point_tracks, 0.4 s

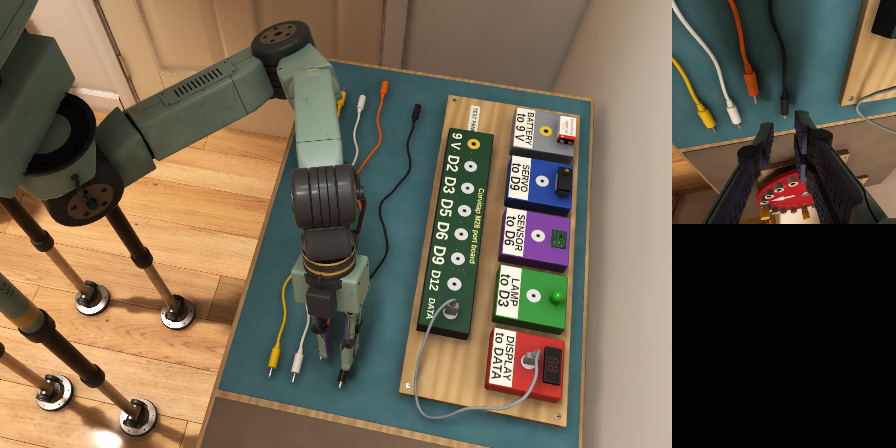R 2 165 893, 6 80 60, 95 14 -29, 21. Base. Camera 1786, -1 -48 -88
0: (330.3, 278.8, 0.821)
1: (321.9, 342.6, 0.899)
2: (350.9, 348.7, 0.887)
base: (0.000, 0.000, 0.000)

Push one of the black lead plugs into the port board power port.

0: (331.4, 281.9, 0.826)
1: (323.1, 344.8, 0.905)
2: (351.9, 350.8, 0.893)
